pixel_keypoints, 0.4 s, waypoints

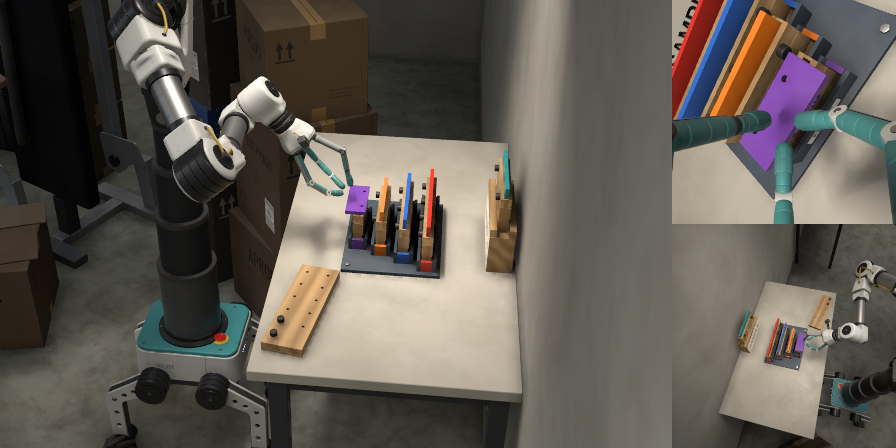R 17 -88 2306, 65 68 35, -75 48 45, 21, tips 0 -18 198, 14 8 198, -14 8 198. Base. Camera 1381, 0 -82 -57

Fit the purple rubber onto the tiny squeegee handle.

R455437524506446505501471510t500496502i505503502m495503502 B500500500
